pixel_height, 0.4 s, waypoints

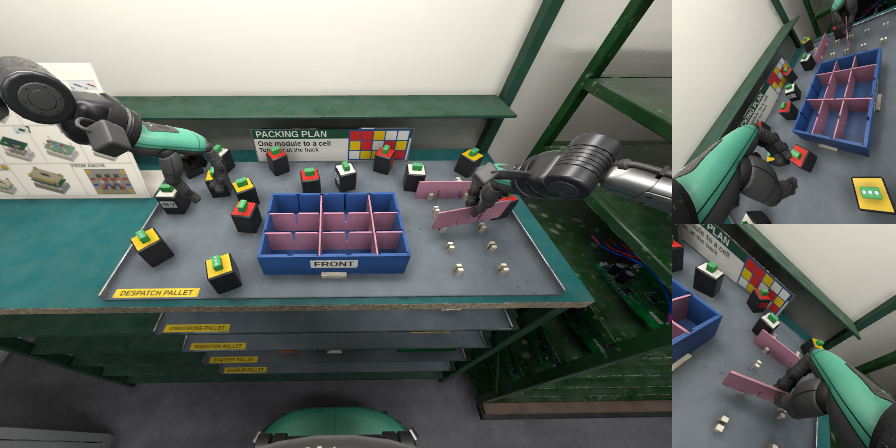R 290 378 379, 1 100 6, -2 -6 100, 0, tips 14 39 125, 23 50 125, 6 54 125, -10 41 58, -21 41 53. L -233 300 346, 0 100 0, -63 0 -77, 25, tips 15 -27 124, 23 -67 125, 6 -67 125, -10 -41 66, -21 -39 59. Base. Head -1 43. Camera 461, 0 75 66, 100 0 0

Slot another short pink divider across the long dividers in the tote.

R483189133500500500500t503511496i500499499m500496499r499502498l500501499 L204189161t500500500i500500500m500501500r500500500l500501499 E498496
